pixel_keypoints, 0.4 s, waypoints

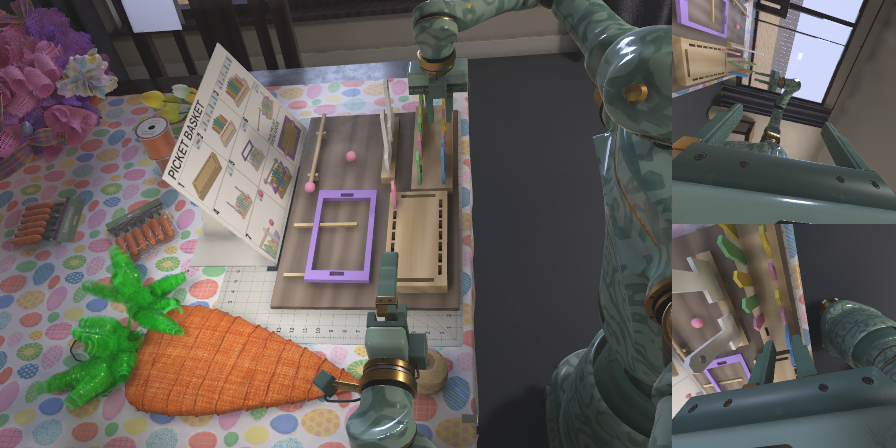R 210 -219 1292, 16 65 74, 98 -2 -20, 24. L 79 87 860, 12 -76 64, -18 -65 -74, 110. Base. Camera 1011, -16 -65 -74

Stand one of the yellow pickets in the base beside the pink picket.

R601254541593326538615324538 L552714500 B500500500
